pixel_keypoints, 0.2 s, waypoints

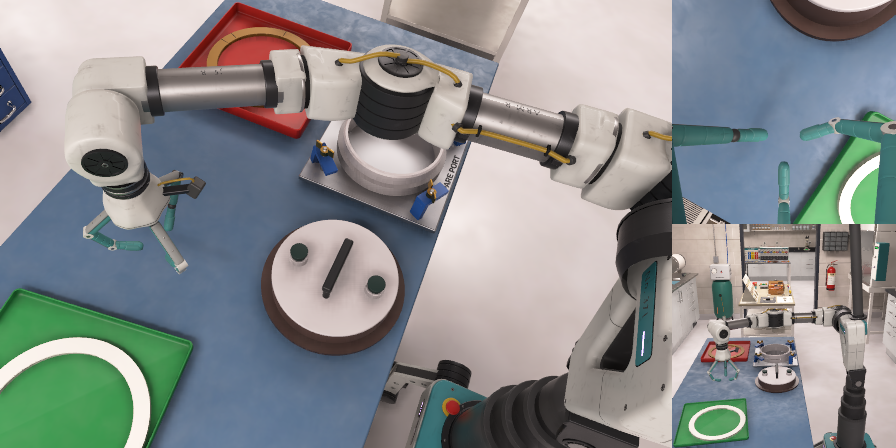R -282 43 817, -7 48 87, -32 82 -48, 47, tips 0 -30 168, 26 15 168, -26 15 168. Base. Camera 794, 10 -51 -85

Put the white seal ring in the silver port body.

R300500484332532483307576488t500500500i500500500m500500500 B500500500
